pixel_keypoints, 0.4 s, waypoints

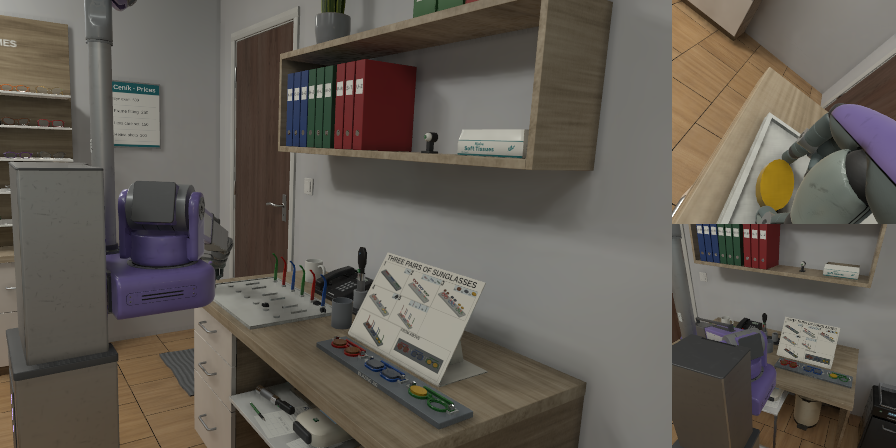R -508 257 2093, -4 99 15, -45 -15 88, 22, tips 15 23 122, 15 84 123, 6 36 87, -9 32 78, -18 32 70. Base. Camera 618, 4 -99 -15

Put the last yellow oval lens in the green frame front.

R375550500377593503374591497t501505499i500492500m500499497r500499497l501499498 B500500500
